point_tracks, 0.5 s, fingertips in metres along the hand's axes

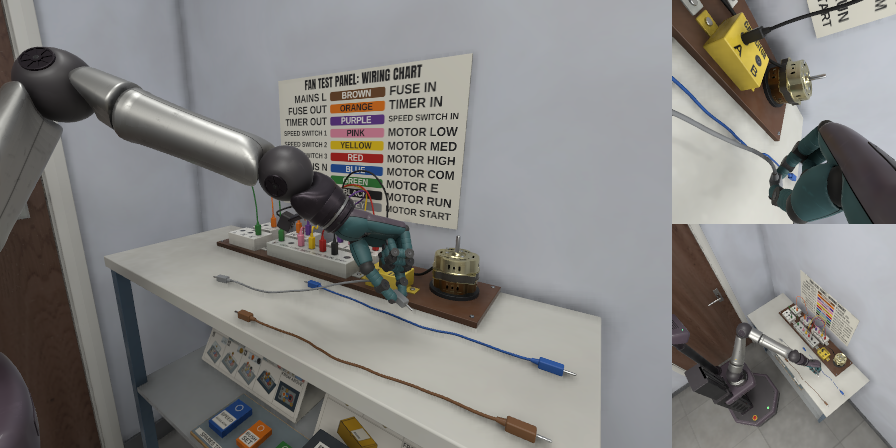R 90 100 503, 37 91 -20, 80 -20 57, 1, tips 15 35 124, 16 58 125, 7 45 63, -10 43 56, -22 42 51. Base. Camera 302, 0 -97 -25
0: (364.2, 217.5, 0.527)
1: (390.2, 292.4, 0.497)
2: (400.1, 288.0, 0.509)
3 thumb: (0.015, 0.035, 0.124)
4 index: (0.016, 0.058, 0.125)
5 middle: (0.007, 0.045, 0.063)
6 ring: (-0.010, 0.043, 0.056)
7 little: (-0.022, 0.042, 0.051)
base: (0.000, 0.000, 0.000)

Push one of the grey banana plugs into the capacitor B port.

0: (415.9, 174.6, 0.503)
1: (413.9, 251.8, 0.528)
2: (424.5, 249.1, 0.535)
3 thumb: (0.017, 0.047, 0.120)
4 index: (0.018, 0.046, 0.121)
7 little: (-0.021, 0.041, 0.051)
